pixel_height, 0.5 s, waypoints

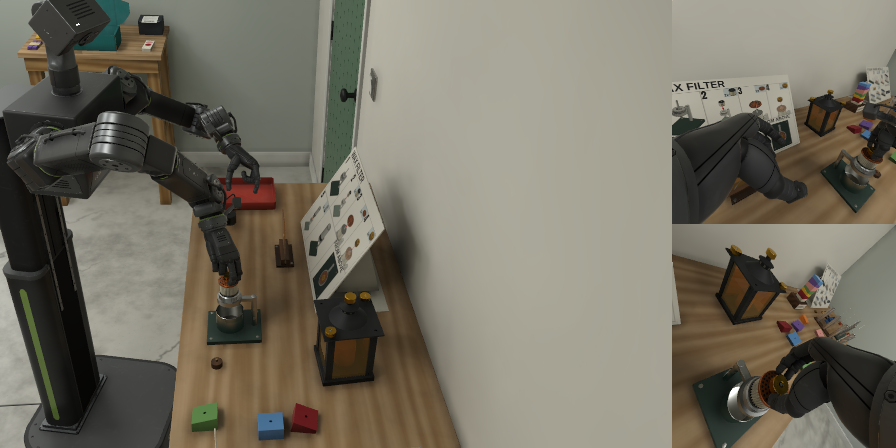R -184 929 1141, -1 100 1, 54 1 -84, 26, tips 11 21 104, 20 59 105, 5 59 105, -9 36 47, -18 35 43. L -183 844 1393, -6 71 -71, -100 0 8, 37, tips 12 -5 105, 13 -73 106, 6 -37 62, -8 -33 55, -18 -32 50. Base. Camera 1096, 4 56 83, 100 -7 0

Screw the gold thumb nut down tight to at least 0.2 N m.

R227275167501358500503t501498500i500501500m501501500r500498503l500499504 L241187253500500500501t500500500i500500500m500500500r500500500l500500500 B500500500
